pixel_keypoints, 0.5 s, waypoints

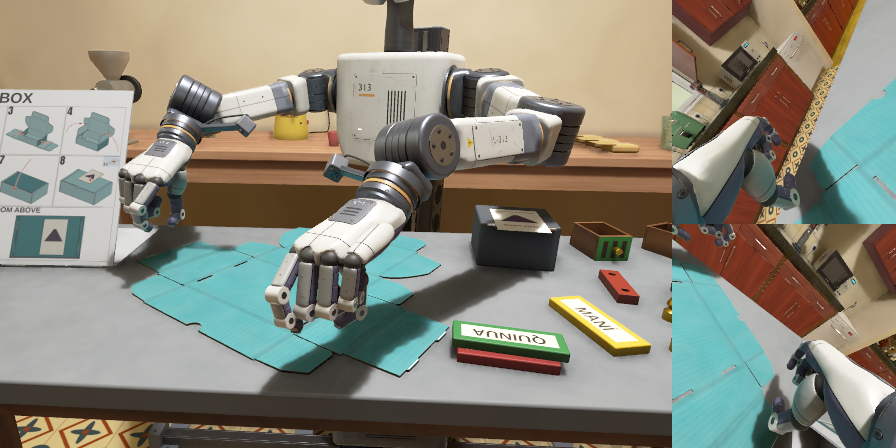R -264 10 673, -13 97 19, -22 16 -96, 29, tips 16 16 109, 16 77 107, 6 43 74, -10 40 66, -21 39 59. L -17 105 436, -12 99 5, 68 4 73, 29, tips 16 -16 109, 16 -77 107, 6 -44 74, -10 -40 66, -21 -39 59. Base. Camera 287, 1 -95 -31

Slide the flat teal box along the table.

R299428457305546461281558451t500500498i499501500m500500499r500500500l499500500 L496492507500668510461680503t500500498i500499500m500500500r500501500l500500501 B500500500
